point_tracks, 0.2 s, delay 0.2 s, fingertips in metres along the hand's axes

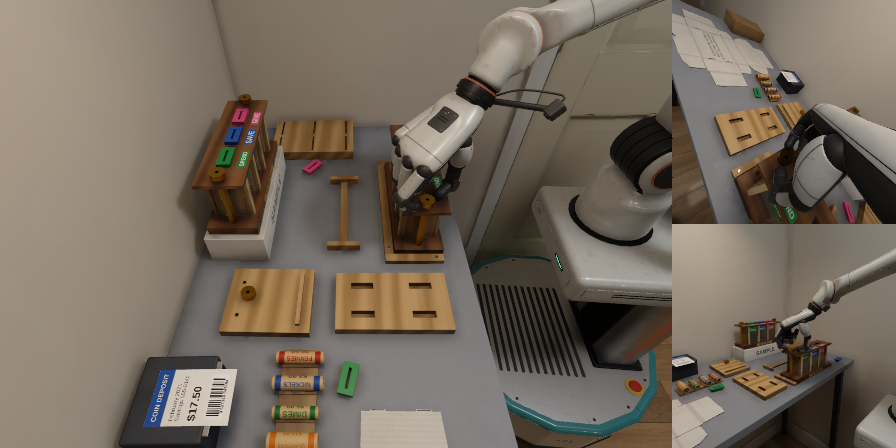R 165 -35 691, -1 68 73, -84 39 -37, 20, tips 24 37 154, 24 96 156, 9 62 105, -14 57 94, -31 55 84. Base. Camera 620, -3 -68 -73
0: (437.3, 150.6, 0.603)
1: (432.0, 200.0, 0.698)
2: (415.7, 208.0, 0.683)
3 thumb: (0.024, 0.037, 0.154)
4 index: (0.024, 0.096, 0.156)
5 middle: (0.009, 0.062, 0.105)
6 ring: (-0.014, 0.057, 0.094)
7 little: (-0.031, 0.055, 0.084)
base: (0.000, 0.000, 0.000)

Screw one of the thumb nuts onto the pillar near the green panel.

0: (435.2, 150.3, 0.605)
1: (427.7, 198.3, 0.702)
2: (418.9, 210.9, 0.678)
4 index: (0.024, 0.094, 0.156)
5 middle: (0.009, 0.062, 0.106)
7 little: (-0.030, 0.055, 0.084)
